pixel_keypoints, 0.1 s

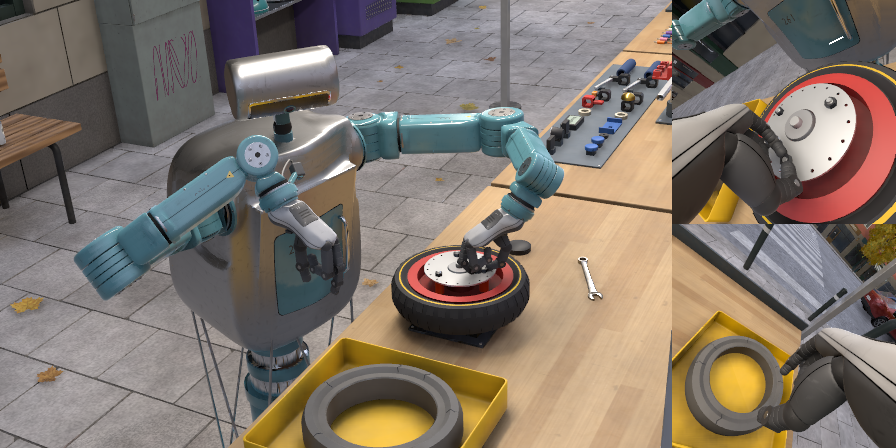R -26 92 1522, 8 90 44, 72 25 -65, 32, tips 16 15 124, 15 79 126, 6 44 74. L 286 97 1808, 8 90 44, 97 -17 19, 2, tips 19 -34 106, 18 -58 108, 6 -44 63. Base. Camera 1020, -8 -90 -44

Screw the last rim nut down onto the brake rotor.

R477483500473577499494589501t500500500m500500499 L645491501650574498642573503t499498499i501504498m500500500 B500500500
